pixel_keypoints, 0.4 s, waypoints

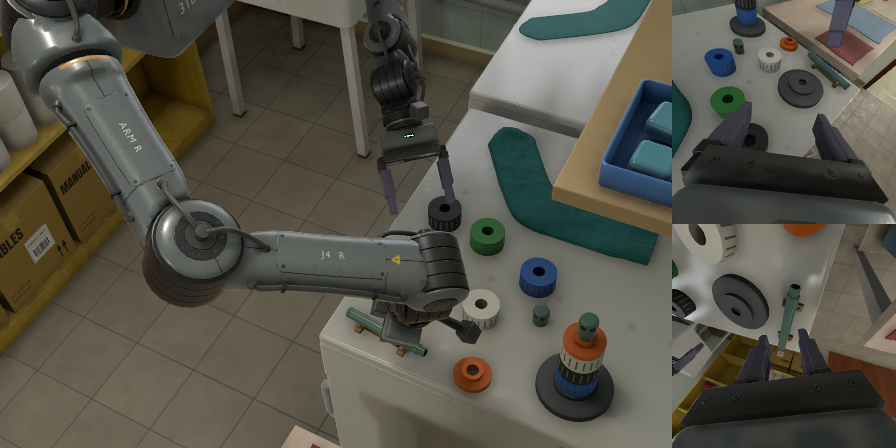R 87 146 1281, -10 28 95, -23 93 -30, 40. L 142 -38 1427, 20 97 -12, -98 20 -4, 86. Base. Camera 1991, -9 -66 -75

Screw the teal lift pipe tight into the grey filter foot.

R583595522563611517540652508 L560440460546557455609536457 B500500500
